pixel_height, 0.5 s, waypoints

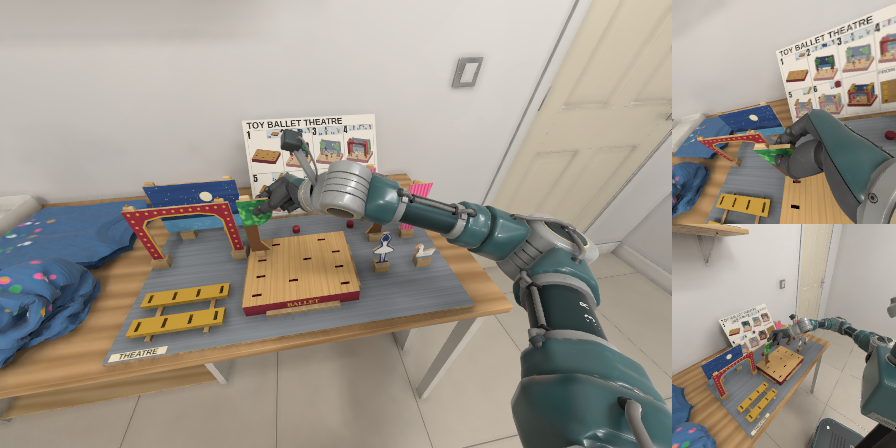R -159 296 411, -84 54 -5, -2 5 100, 1, tips 14 36 124, 24 51 126, 6 55 125, -10 43 56, -22 42 51. Base. Head -17 40. Camera 500, 0 64 77, 100 0 0

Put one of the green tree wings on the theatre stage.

R258206202497503500499t503510497i498493498m500495498r500500500l500500500 B500500500 E500500
